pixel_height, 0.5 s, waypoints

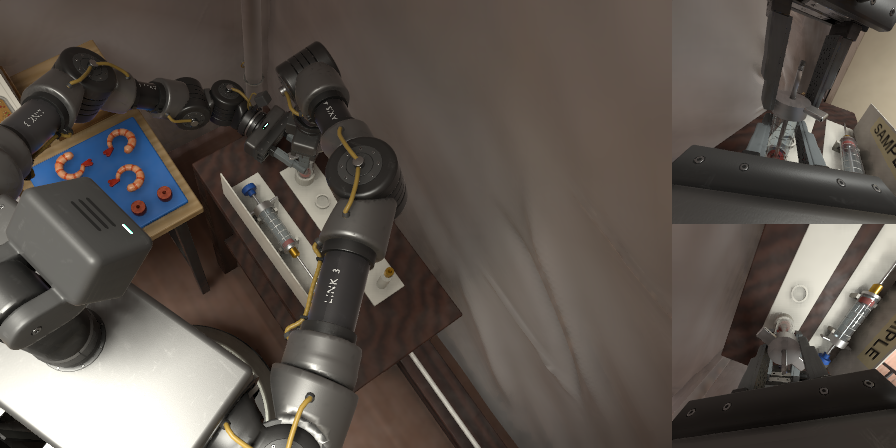R 58 1116 575, 0 100 0, -26 0 -97, 41. L 57 1157 576, 83 10 -54, -55 0 -84, 32. Base. Camera 1248, 10 93 35, 99 -10 0

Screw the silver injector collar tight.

R307150132500627500490 L306159091500500500469 B500500500
